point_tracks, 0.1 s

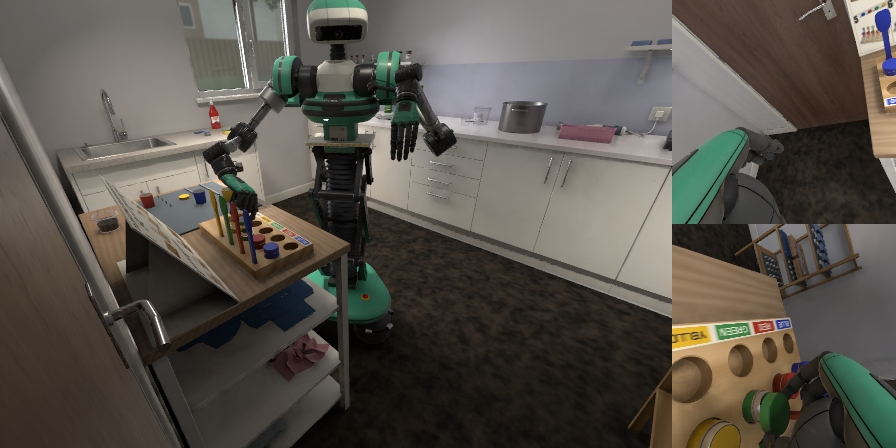R -291 -16 933, -11 99 5, 96 12 -27, 22, tips 15 22 124, 15 72 125, 7 45 63, -10 43 56, -22 42 51. L 178 -214 879, 3 89 46, 23 -45 86, 96, tips 15 12 123, 21 -106 124, 4 -106 125, -13 -107 122, -28 -104 102. Base. Camera 1347, -3 -89 -46
0: (245.1, 179.3, 0.927)
1: (235.6, 217.1, 0.938)
2: (247.3, 218.7, 0.927)
3: (0.015, 0.022, 0.124)
4: (0.015, 0.072, 0.125)
5: (0.007, 0.045, 0.063)
6: (-0.010, 0.043, 0.056)
7: (-0.022, 0.042, 0.051)
10: (398.6, 106.1, 0.824)
11: (396.8, 145.2, 0.929)
12: (394.5, 155.0, 0.829)
13: (0.015, 0.012, 0.123)
14: (0.021, -0.106, 0.124)
15: (0.004, -0.106, 0.125)
16: (-0.013, -0.107, 0.122)
17: (-0.028, -0.104, 0.102)
base: (0.000, 0.000, 0.000)

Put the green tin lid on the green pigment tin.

0: (247.2, 182.1, 0.919)
1: (239.5, 220.5, 0.927)
2: (247.2, 221.6, 0.920)
3: (0.017, 0.040, 0.120)
4: (0.017, 0.054, 0.121)
7: (-0.021, 0.042, 0.051)
10: (398.4, 106.0, 0.824)
11: (396.6, 145.1, 0.929)
12: (394.3, 154.8, 0.830)
